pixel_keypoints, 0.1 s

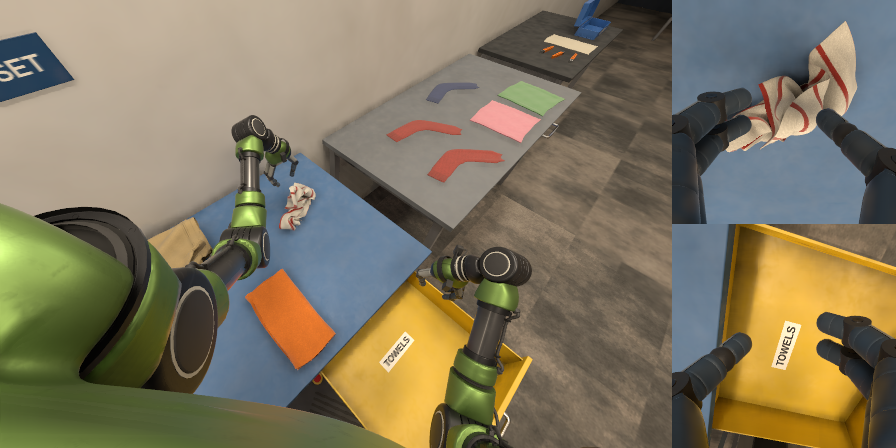R 284 182 726, 1 53 85, 90 36 -23, 50, tips 0 -34 145, 12 33 146, -12 33 146. L -192 -172 935, 0 57 82, 78 -51 36, 50, tips 0 34 145, 12 -33 147, -12 -33 146. Base. Head 20 55. Camera 1603, 0 -57 -82

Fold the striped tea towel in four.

R613570501583585502611602500t500500500i500501500m500501500 L442390505454424502441435506t500498500i500502500m500502500 B500500500
